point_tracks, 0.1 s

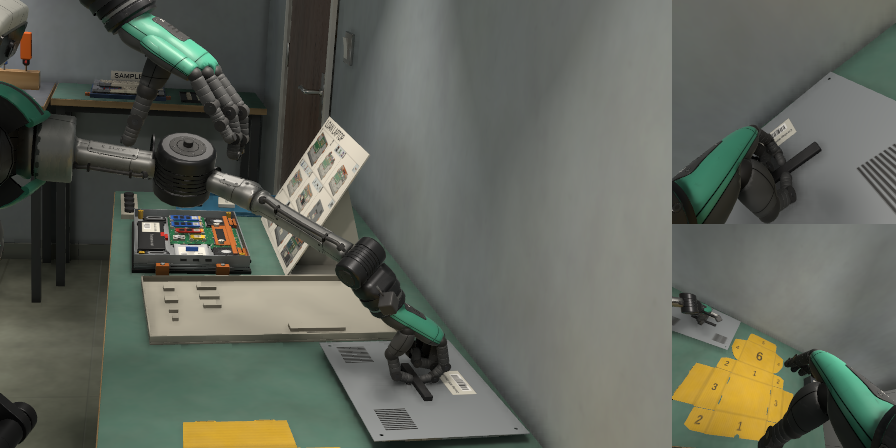R -166 -90 1054, -8 96 27, 99 9 -4, 96, tips 15 -12 123, 21 106 124, 4 106 125, -13 107 122, -28 104 102. L 126 251 1516, -8 96 28, -97 -2 -23, 3, tips 18 -32 108, 18 -57 108, 6 -43 67, -10 -40 59, -21 -39 54. Base. Camera 658, 8 -96 -27
0: (186.2, 27.3, 1.021)
1: (129.1, 134.7, 1.056)
2: (234.9, 144.4, 1.051)
3: (0.015, -0.012, 0.123)
4: (0.021, 0.106, 0.124)
5: (0.004, 0.106, 0.125)
6: (-0.013, 0.107, 0.122)
7: (-0.028, 0.104, 0.102)
10: (423.8, 311.9, 1.483)
11: (408.6, 383.8, 1.514)
12: (422.5, 383.5, 1.519)
13: (0.018, -0.032, 0.108)
14: (0.018, -0.057, 0.108)
15: (0.006, -0.043, 0.067)
16: (-0.010, -0.040, 0.059)
17: (-0.021, -0.039, 0.054)
base: (0.000, 0.000, 0.000)

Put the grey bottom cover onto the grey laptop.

0: (186.8, 27.5, 1.021)
1: (129.6, 134.8, 1.056)
2: (235.4, 144.6, 1.052)
10: (423.8, 311.4, 1.483)
11: (409.2, 383.3, 1.514)
12: (421.4, 383.1, 1.519)
13: (0.020, -0.053, 0.094)
14: (0.024, -0.034, 0.092)
15: (0.006, -0.043, 0.065)
16: (-0.010, -0.041, 0.058)
17: (-0.021, -0.039, 0.053)
